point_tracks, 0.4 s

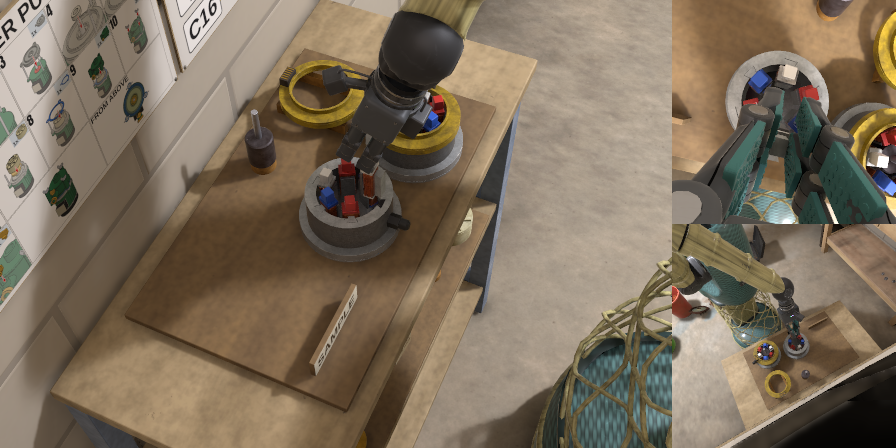R 33 -98 1185, -26 41 87, 43 -76 49, 13. Camera 1105, -5 -57 -82
0: (389.4, 98.3, 1.081)
1: (355.2, 157.0, 1.177)
2: (365.9, 138.4, 1.194)

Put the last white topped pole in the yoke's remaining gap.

0: (389.8, 100.4, 1.083)
1: (356.5, 157.3, 1.180)
2: (365.3, 142.0, 1.194)
